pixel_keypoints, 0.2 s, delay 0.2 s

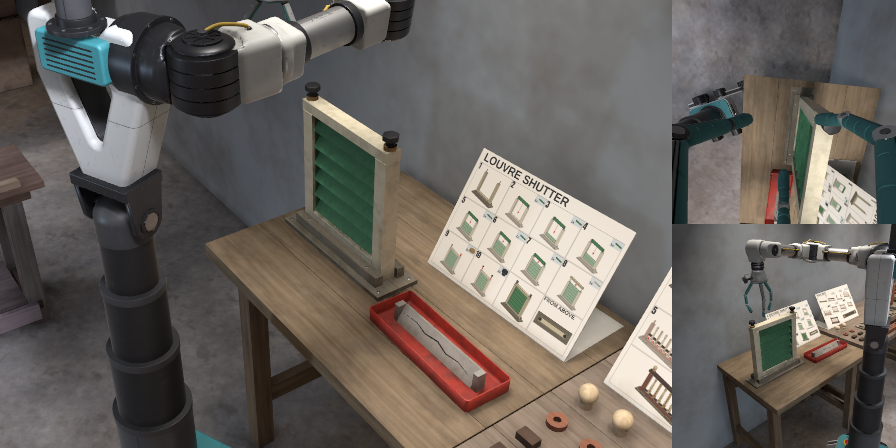R -126 -353 1845, 1 83 56, 98 -11 15, 89, tips 0 -51 199, 44 25 199, -44 25 199. Base. Camera 1206, 0 -83 -56

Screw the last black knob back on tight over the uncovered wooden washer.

R423179487399262487452256488t500500500i500500500m500500500 B500500500
